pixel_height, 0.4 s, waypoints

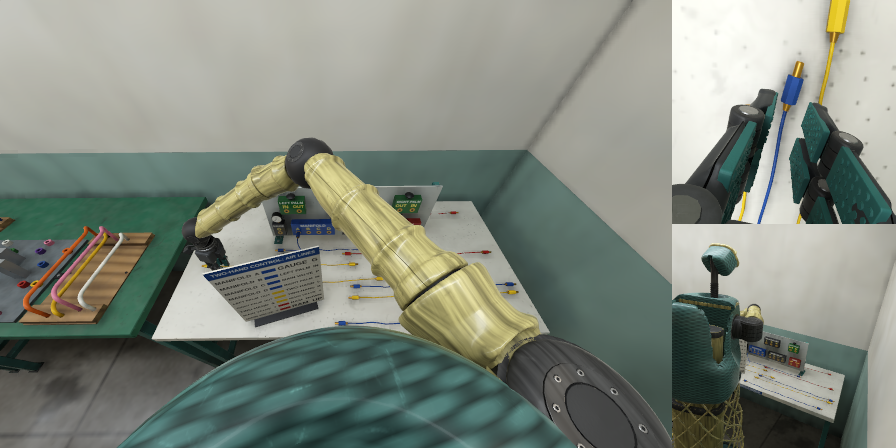R -473 802 473, -6 100 1, 17 0 99, 23. Base. Head -16 49. Camera 871, 0 75 66, 100 0 0

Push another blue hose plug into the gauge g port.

R224270022501499500501 B500500500
